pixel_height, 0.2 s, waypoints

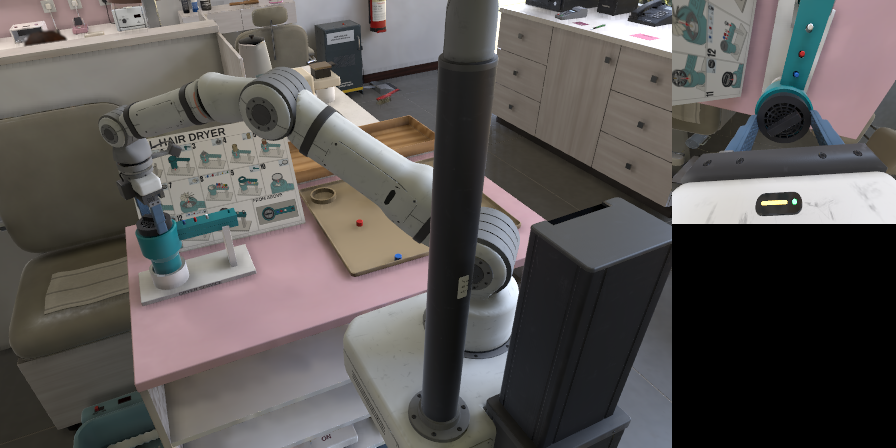R -446 591 929, 0 100 0, 66 1 -75, 73. Base. Camera 771, -4 56 83, 100 6 0

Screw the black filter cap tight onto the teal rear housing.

R153220179500528498490 B500500500
